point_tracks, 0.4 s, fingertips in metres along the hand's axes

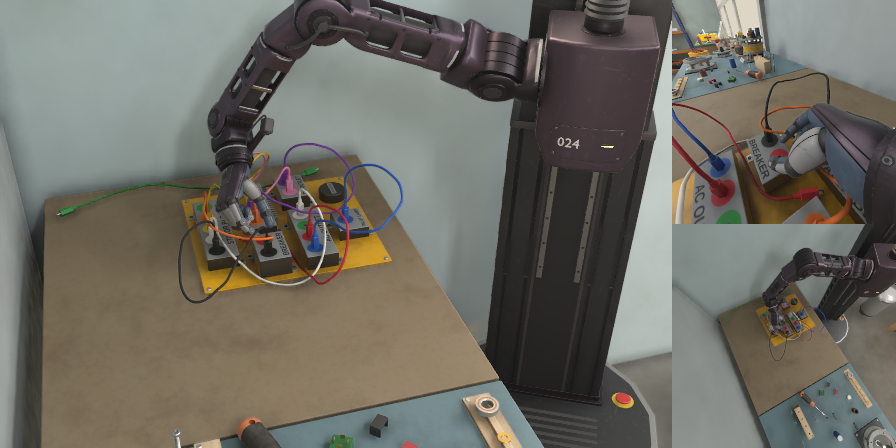R -125 5 1401, 59 80 11, -53 49 -69, 13, tips 13 22 105, 12 58 105, 5 36 63, -8 34 55, -17 33 51. Base. Camera 829, -1 -84 -55
0: (216.9, 168.5, 1.388)
1: (266.2, 221.5, 1.412)
2: (254.7, 231.1, 1.390)
3 thumb: (0.013, 0.022, 0.105)
4 index: (0.012, 0.058, 0.105)
5 middle: (0.005, 0.036, 0.063)
6 ring: (-0.008, 0.034, 0.055)
7 little: (-0.017, 0.033, 0.051)
base: (0.000, 0.000, 0.000)

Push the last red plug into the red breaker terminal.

0: (213.3, 147.1, 1.362)
1: (264.7, 200.1, 1.389)
2: (253.3, 210.0, 1.366)
3 thumb: (0.012, 0.022, 0.104)
4 index: (0.012, 0.058, 0.106)
5 middle: (0.005, 0.037, 0.063)
7 little: (-0.017, 0.032, 0.050)
